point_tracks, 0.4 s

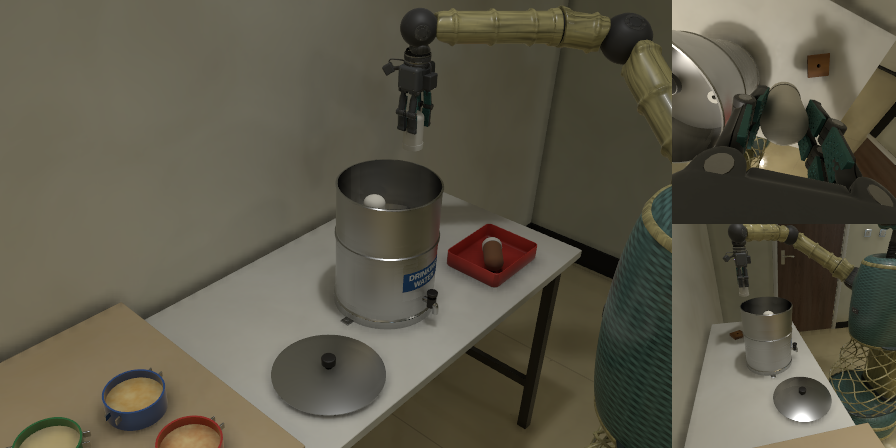R 191 -251 1776, 1 85 53, 64 -41 65, 46. Camera 1093, 1 -85 -52
0: (415.7, 73.2, 1.713)
1: (405.4, 124.6, 1.754)
2: (420.7, 116.0, 1.798)

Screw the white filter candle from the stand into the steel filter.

0: (412.4, 68.5, 1.624)
1: (406.3, 122.8, 1.665)
2: (413.5, 113.6, 1.710)
